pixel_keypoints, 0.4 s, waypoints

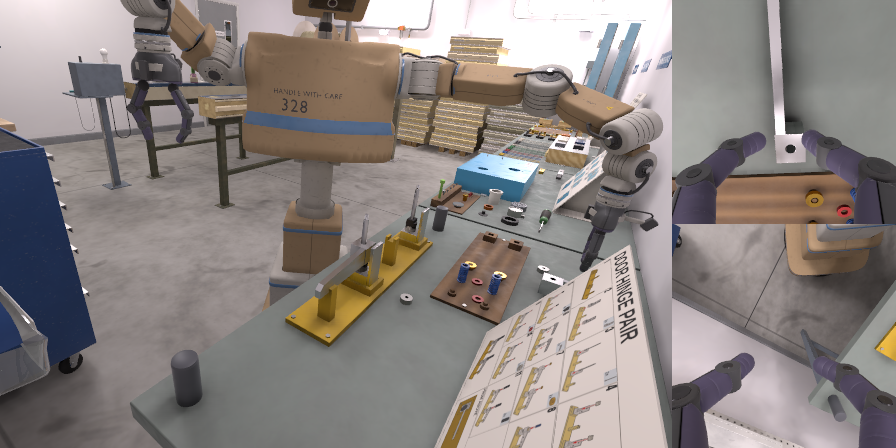R -342 -179 709, -8 90 42, 99 13 -9, 50, tips 0 -33 146, 0 33 147. L 582 88 833, -8 90 42, -57 31 -76, 30, tips 0 23 146, 0 -23 146. Base. Camera 1311, 8 -90 -42

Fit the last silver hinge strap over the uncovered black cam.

R319267500310362500346368500t500499499i500500500 L767498517746572516747560515t500500500i500500500 B500500501
